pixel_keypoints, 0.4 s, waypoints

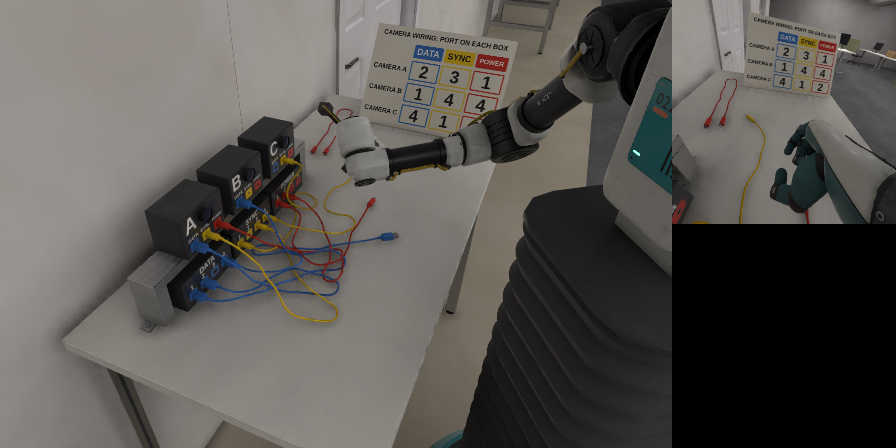R 47 -144 1217, -27 48 83, 69 -50 52, 11, tips 18 28 106, 17 66 108, 6 43 74, -10 40 66, -22 39 59. Base. Camera 722, 1 -79 -62

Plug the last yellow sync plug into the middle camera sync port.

R534365503515415504521408501t500500500i500500500m500500501r500500499l500500500 B476461495
